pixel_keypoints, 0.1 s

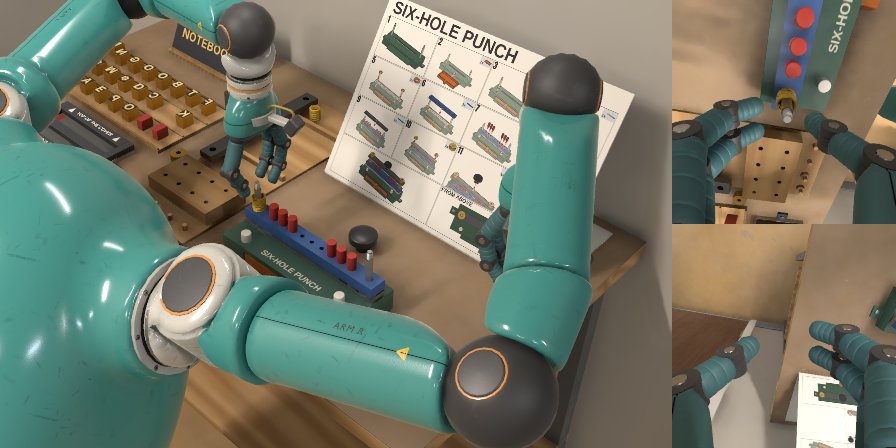R 211 56 1029, -1 77 64, -86 -32 39, 40, tips 0 -29 146, 12 28 146, -12 28 146. L -114 -64 1334, 0 77 63, -59 51 -63, 32, tips 0 25 146, 12 -24 146, -12 -24 146. Base. Camera 909, 1 -77 -64

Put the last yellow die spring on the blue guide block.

R706446499718590499663560500t500500500i500500500m500500500 L418286497412411494432381500t500500500i500499501m500500500 B500500500
